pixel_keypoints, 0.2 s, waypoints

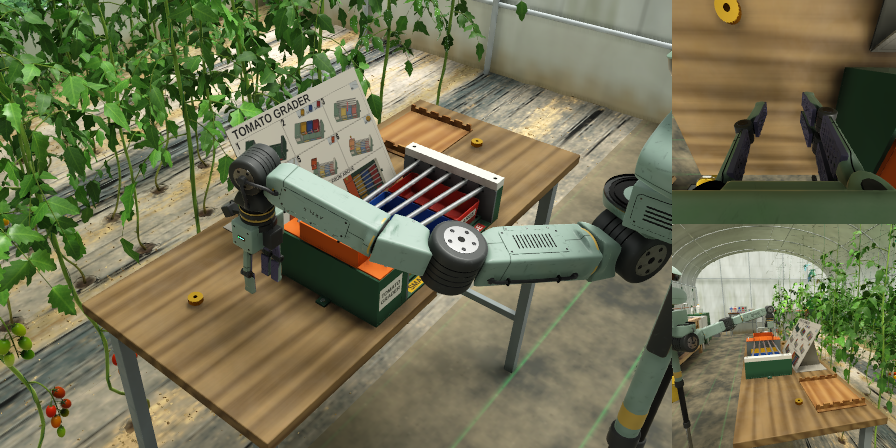R -144 101 1338, -3 79 61, 64 -46 62, 44. Base. Camera 957, 0 -81 -59

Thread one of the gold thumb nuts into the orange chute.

R421516510413603508435577508 B500500500
